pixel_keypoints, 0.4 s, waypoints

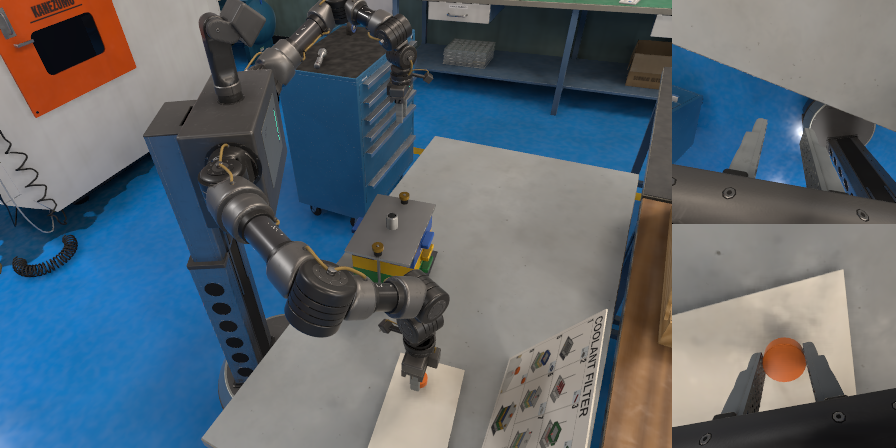R 191 355 1104, 9 76 64, 39 -62 68, 39. L 219 -361 1590, 9 76 64, -36 62 -69, 35. Base. Camera 1041, -9 -76 -64

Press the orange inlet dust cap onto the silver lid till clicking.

R592575482590634496592624472 L564287500
